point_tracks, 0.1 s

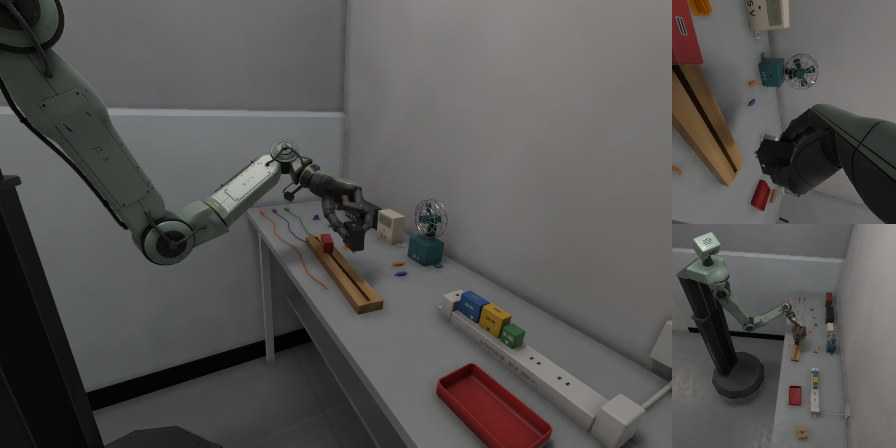R 40 17 773, 27 84 -46, 93 -11 36, 26, tips 20 35 148, 30 80 150, 8 80 149, -13 52 67. Base. Camera 1287, 3 -93 -36
0: (337.7, 190.7, 0.828)
1: (342.7, 230.9, 0.764)
2: (359.8, 228.7, 0.781)
3: (0.020, 0.035, 0.148)
4: (0.030, 0.080, 0.150)
5: (0.008, 0.080, 0.149)
6: (-0.013, 0.052, 0.067)
base: (0.000, 0.000, 0.000)

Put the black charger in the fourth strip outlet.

0: (337.7, 190.7, 0.828)
1: (345.5, 230.5, 0.767)
2: (357.1, 229.0, 0.778)
3: (0.022, 0.060, 0.140)
4: (0.029, 0.066, 0.146)
5: (0.007, 0.067, 0.145)
6: (-0.013, 0.051, 0.067)
base: (0.005, 0.000, -0.007)
